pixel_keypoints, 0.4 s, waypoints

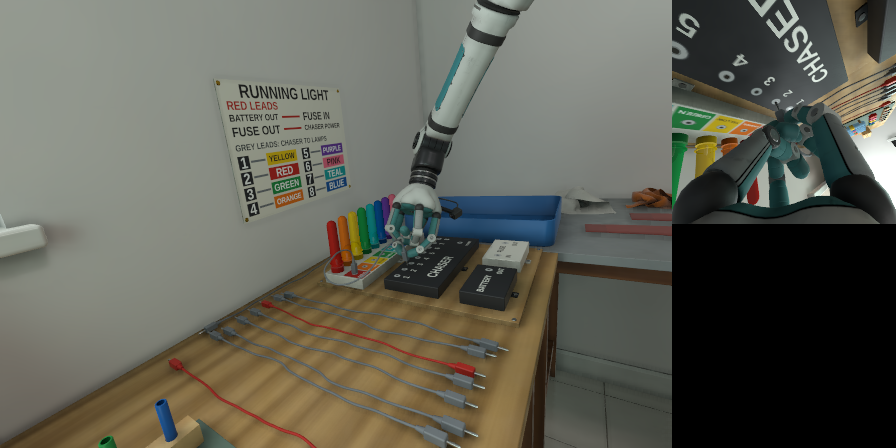R 151 60 692, -27 95 -13, -62 -28 -73, 18, tips 0 29 99, 11 -2 143, 6 -9 116, -5 -10 116, -11 -2 142. Base. Camera 319, -13 -96 -24

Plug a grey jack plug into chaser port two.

R576464508571544503564539492t500499501i487502492m489498490r511499490l513500492 B500500500
